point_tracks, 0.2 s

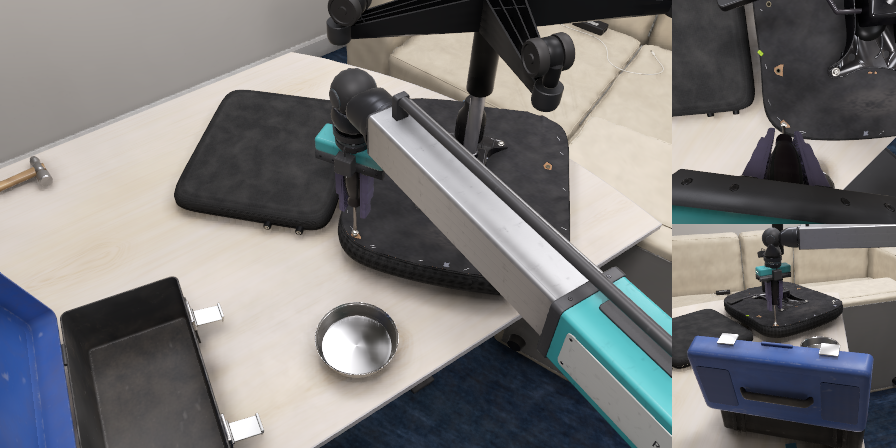R 35 -33 1235, 3 65 76, 89 33 -32, 32. Camera 1070, -3 -65 -76
0: (353.1, 159.1, 1.143)
1: (341.5, 200.9, 1.243)
2: (366.3, 209.8, 1.227)

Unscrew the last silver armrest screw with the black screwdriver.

0: (352.6, 160.5, 1.146)
1: (348.0, 206.4, 1.238)
2: (358.7, 206.7, 1.236)
